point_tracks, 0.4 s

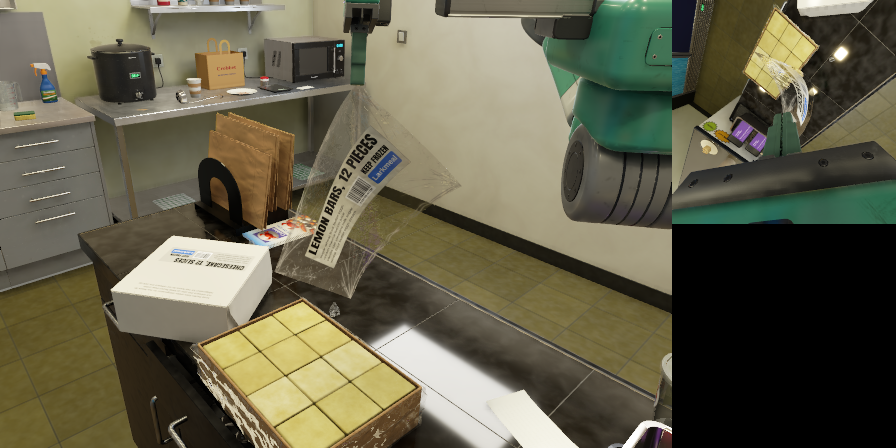R 33 -224 758, -3 98 19, -1 -19 98, 1. Base. Camera 641, 1 -90 -43
0: (360.0, -8.0, 0.735)
1: (357.0, 75.4, 0.748)
2: (356.2, 76.8, 0.768)
base: (0.000, 0.000, 0.000)

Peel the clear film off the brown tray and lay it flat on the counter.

0: (377.3, -2.7, 0.792)
1: (360.5, 70.7, 0.790)
2: (364.4, 74.3, 0.809)
